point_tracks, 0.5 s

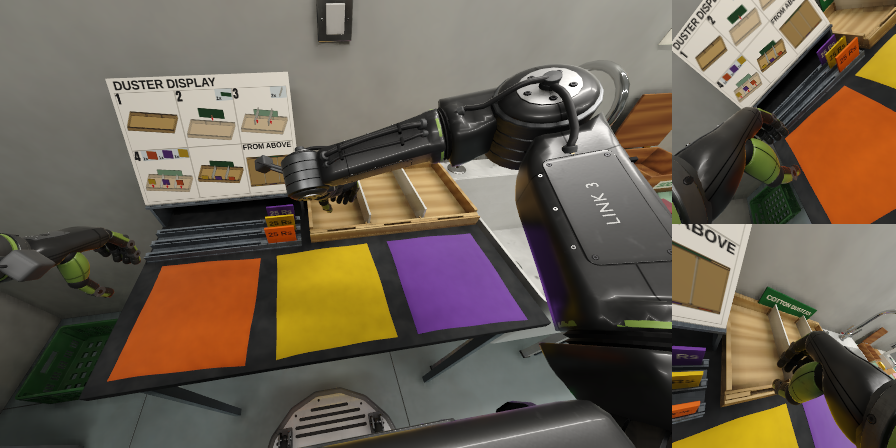R -10 -52 578, 4 55 83, 42 -77 49, 18, tips 15 30 124, 21 64 125, 4 64 125, -12 65 122, -27 67 109. L -389 89 418, 0 68 73, -6 73 -68, 50, tips 15 -14 125, 21 -79 125, 4 -79 125, -12 -80 122, -27 -82 109. Base. Head -8 47. Camera 509, 0 -68 -73
0: (327.9, 165.4, 0.478)
1: (327.8, 207.8, 0.568)
2: (334.4, 196.5, 0.587)
3: (0.015, 0.030, 0.124)
4: (0.021, 0.064, 0.125)
5: (0.004, 0.064, 0.125)
6: (-0.012, 0.065, 0.122)
7: (-0.027, 0.067, 0.109)
10: (59.9, 228.6, 0.330)
11: (103.7, 291.0, 0.394)
12: (130.6, 256.6, 0.442)
13: (0.015, -0.014, 0.125)
14: (0.021, -0.079, 0.125)
15: (0.004, -0.079, 0.125)
16: (-0.012, -0.080, 0.122)
17: (-0.027, -0.082, 0.109)
base: (0.000, 0.000, 0.000)
head: (-0.140, 0.819)

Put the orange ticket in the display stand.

0: (285.2, 172.9, 0.456)
1: (293.0, 214.9, 0.549)
2: (295.2, 201.9, 0.569)
3: (0.015, 0.031, 0.124)
5: (0.004, 0.063, 0.125)
6: (-0.013, 0.065, 0.122)
10: (59.6, 228.3, 0.330)
11: (103.4, 290.9, 0.394)
12: (130.5, 256.4, 0.442)
17: (-0.027, -0.081, 0.109)
